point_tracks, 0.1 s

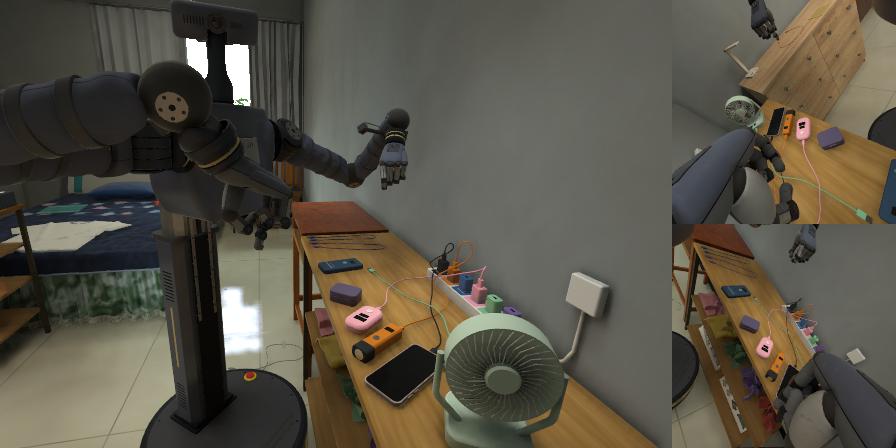R -115 28 498, -3 96 28, 71 -17 68, 0, tips 21 44 80, 17 48 125, 7 44 74, -10 40 66, -21 35 61. L 141 -96 958, -3 96 28, 20 -26 94, 6, tips 18 -32 106, 18 -62 108, 7 -44 74, -10 -41 66, -21 -39 59. Base. Camera 442, 3 -96 -28
0: (254.7, 160.4, 0.465)
1: (251.8, 243.2, 0.492)
2: (263.4, 240.3, 0.505)
3: (0.021, 0.044, 0.080)
4: (0.017, 0.048, 0.125)
5: (0.007, 0.044, 0.074)
6: (-0.010, 0.040, 0.066)
7: (-0.021, 0.035, 0.061)
10: (387.3, 146.8, 0.925)
11: (384.3, 188.8, 0.970)
12: (383.7, 190.4, 0.946)
13: (0.018, -0.032, 0.106)
14: (0.018, -0.062, 0.108)
15: (0.007, -0.044, 0.074)
16: (-0.010, -0.041, 0.066)
17: (-0.021, -0.039, 0.059)
base: (0.000, 0.000, 0.000)

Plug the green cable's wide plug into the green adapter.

0: (254.1, 160.3, 0.465)
1: (251.4, 243.2, 0.491)
2: (263.0, 240.3, 0.505)
4: (0.018, 0.048, 0.124)
10: (387.1, 146.8, 0.924)
11: (384.2, 188.8, 0.970)
12: (383.6, 190.3, 0.946)
13: (0.018, -0.032, 0.107)
16: (-0.010, -0.041, 0.067)
17: (-0.020, -0.039, 0.059)
base: (0.000, 0.000, 0.097)
